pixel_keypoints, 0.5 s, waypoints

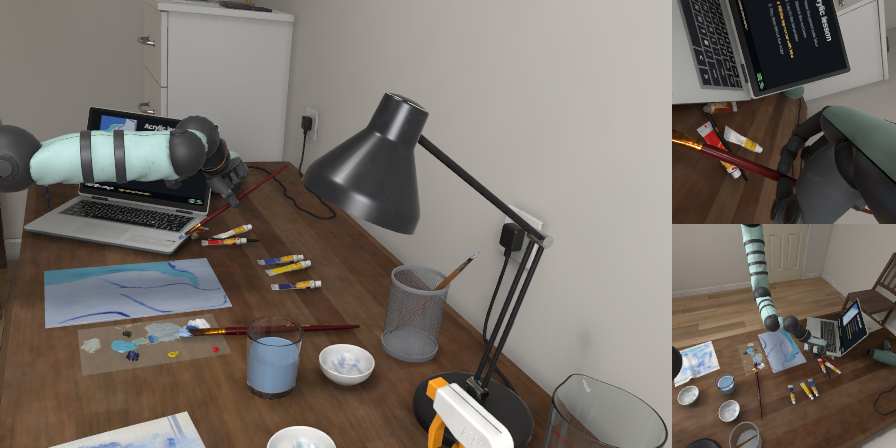R -207 -42 1245, 38 73 56, -30 -48 83, 0, tips 15 37 108, 22 55 109, 5 45 63, -12 42 56, -28 39 51. Base. Camera 547, 11 -93 -36

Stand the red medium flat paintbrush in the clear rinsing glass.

R375392472408469461407462467t501502499i500497498m500500502r500500501l500501500 B500500500
